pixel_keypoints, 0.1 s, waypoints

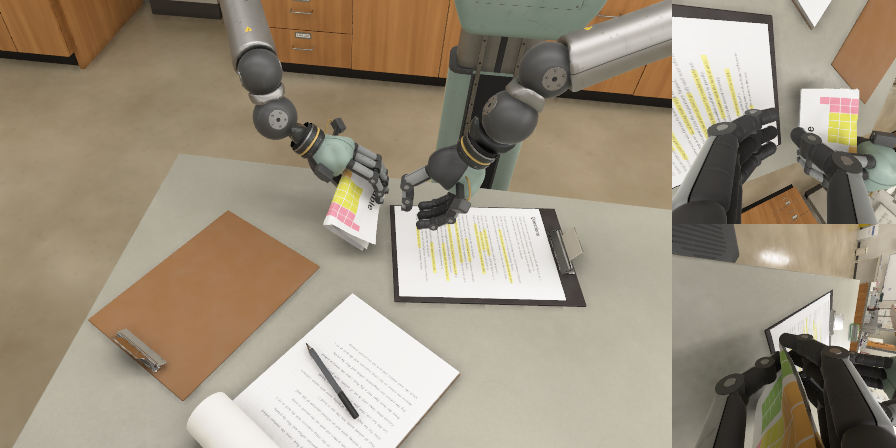R 77 -63 1055, 78 51 37, 61 -46 -64, 0, tips 0 -6 143, 23 4 145, 0 11 147, -23 3 145. L 139 -27 970, -47 54 70, -87 -43 -24, 14, tips 0 17 145, 23 -15 146, 0 -15 147, -23 -15 147. Camera 781, 0 -69 -73

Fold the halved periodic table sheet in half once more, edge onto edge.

R483410520527466521536457518t500505498i500499499m500493497r500499499 L601421518551476515570490517t500500500i500499500m500500500r500500500
